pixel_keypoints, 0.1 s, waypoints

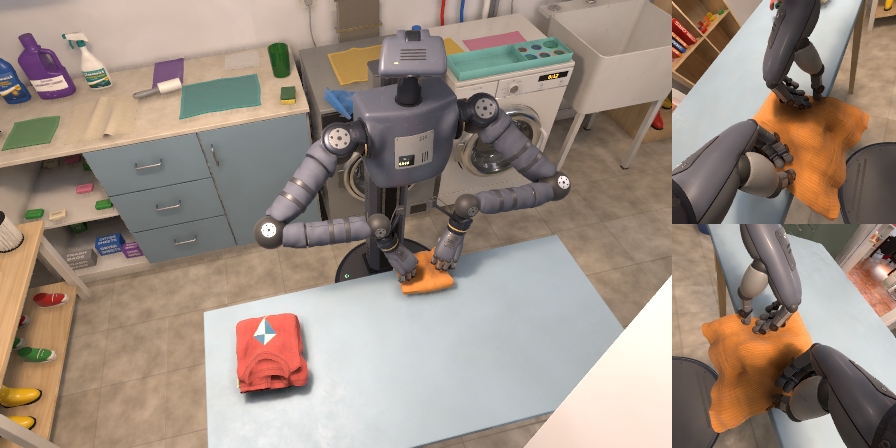R 215 144 1471, 0 48 88, 80 52 -28, 6, tips 15 36 124, 21 57 125, 4 57 125, -12 58 122, -28 61 110. L 331 115 1486, 1 47 88, 45 -79 42, 7, tips 15 -36 124, 22 -57 125, 4 -58 125, -12 -59 121, -28 -60 110. Base. Camera 1237, -6 -66 -75

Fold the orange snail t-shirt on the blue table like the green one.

R572547495562566496571574494t501499500i500503501m499504502r500500500 L608531497603548498600562495t500500501i500497501m500495503r500500501l500500500 B500500500
